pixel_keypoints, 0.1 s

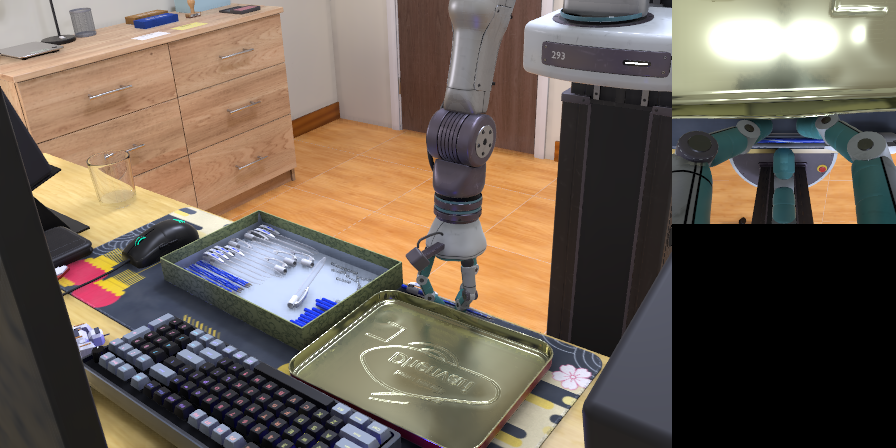R 156 105 936, 2 92 39, -32 -37 87, 21, tips 0 -16 123, 15 8 123, -16 10 123. Camera 538, -8 -89 -45

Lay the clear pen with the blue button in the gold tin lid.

R619494501618624509611612492t500504500i496498500m504498500
